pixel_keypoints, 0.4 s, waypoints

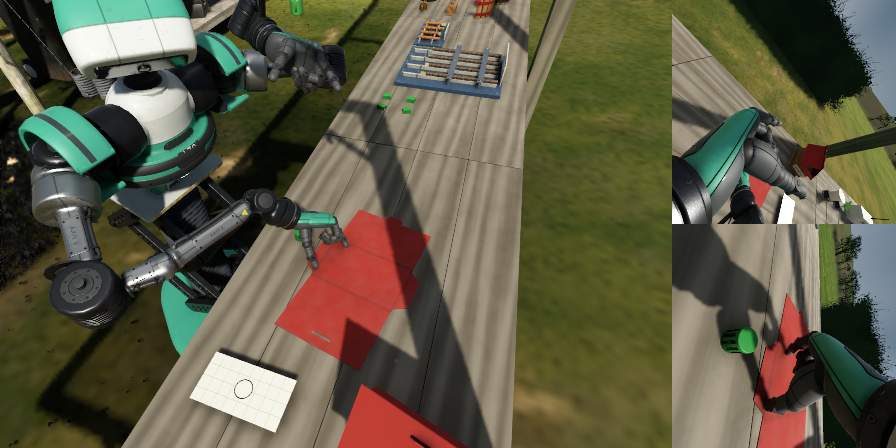R -15 68 893, 37 86 35, 76 -49 42, 53, tips 13 1 125, 14 94 126, 6 43 70, -10 41 63, -22 40 57. L -53 -255 674, 13 83 -54, -95 -5 -30, 72, tips 15 12 123, 16 -105 124, 6 -44 74, -10 -41 66, -22 -39 60. Base. Camera 1537, -3 -68 -74

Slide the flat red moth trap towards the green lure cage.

R464470511471549509496523512t502499500i501500500m500500502r500500501l501499501 L464229500446281501493292499t500500500i500500500m500500501r500501500l501500500 B500500500
